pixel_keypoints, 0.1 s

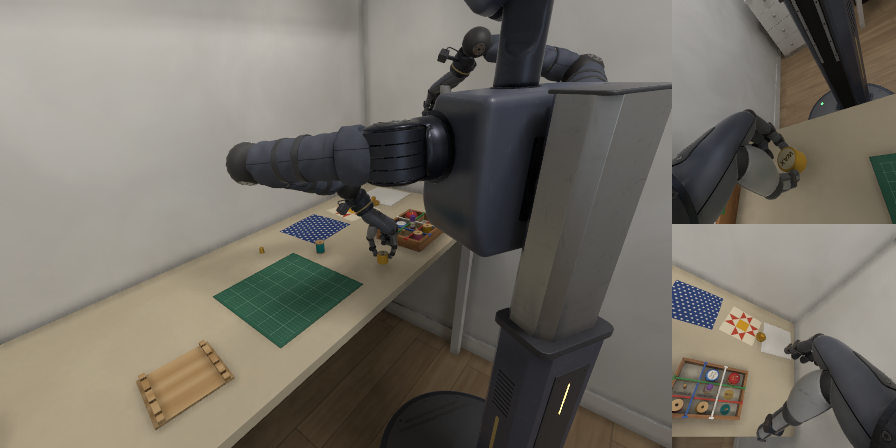R 322 -337 1013, 7 90 42, -49 -34 80, 96, tips 15 -12 123, 21 106 124, 4 106 125, -13 107 122, -28 104 102. L 140 87 950, 7 91 42, -93 -10 36, 16, tips 15 -24 124, 16 -67 125, 7 -43 69, -10 -40 61, -21 -40 55. Base. Camera 542, -6 -91 -42

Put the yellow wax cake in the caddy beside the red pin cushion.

R603277500t500500500 L551462508547517505554518512t501488497i502512497m500500498r500499497l500499498 B500500500
